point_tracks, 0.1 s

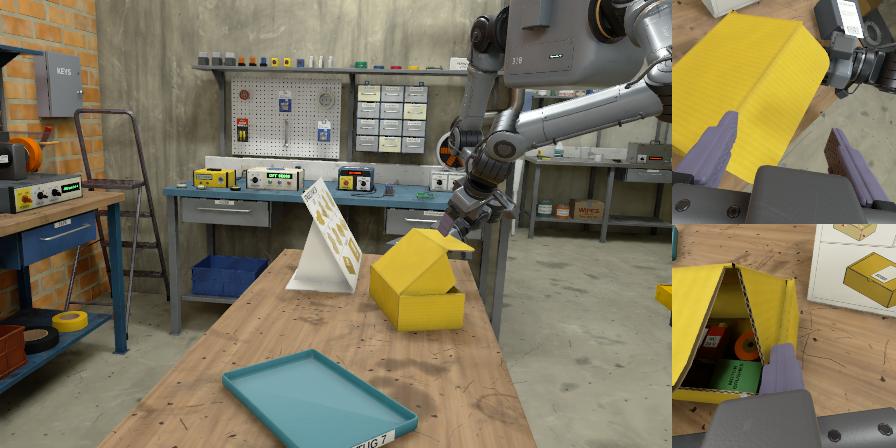R 221 91 1481, -80 55 -24, -40 -19 90, 0. L 285 -7 1264, -15 55 82, 79 -42 44, 84. Base. Camera 482, 3 -98 -20
0: (448.5, 232.0, 1.510)
1: (417.6, 257.1, 1.472)
2: (413.7, 255.3, 1.490)
10: (475.8, 188.8, 1.166)
11: (472.2, 210.7, 1.287)
12: (441.2, 229.6, 1.241)
base: (0.000, 0.000, 0.000)

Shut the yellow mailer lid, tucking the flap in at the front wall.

0: (448.9, 233.2, 1.511)
1: (418.3, 259.0, 1.474)
2: (414.3, 257.1, 1.492)
10: (466.1, 178.8, 1.202)
11: (467.6, 215.3, 1.302)
12: (431.6, 222.7, 1.259)
